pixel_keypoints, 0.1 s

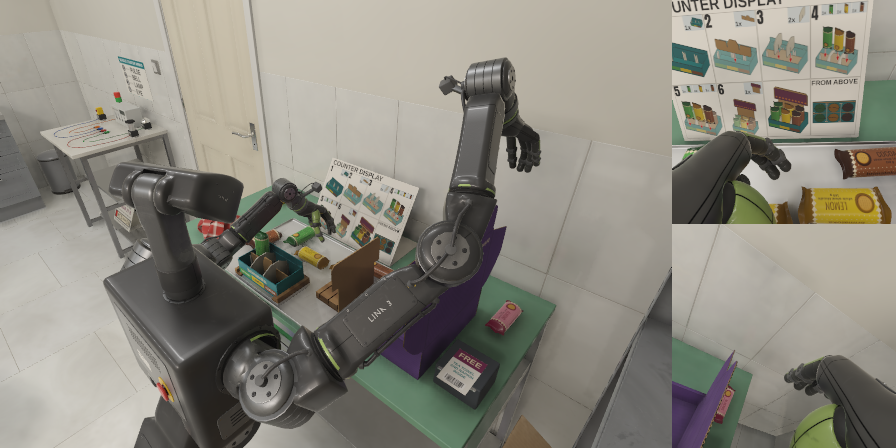R 331 -107 807, 3 84 54, 82 -33 47, 96, tips 15 -12 123, 21 106 124, 4 106 125, -13 107 122, -28 104 102. L -32 35 1348, 37 91 18, -40 33 -86, 61, tips 15 -9 124, 24 -85 125, 6 -85 125, -10 -40 66, -21 -39 59. Base. Camera 1732, -2 -84 -54

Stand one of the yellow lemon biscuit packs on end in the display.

R673333500 L490472519491528510505519512t500500500i500500500m500500500r500500500l500500500 B500500500
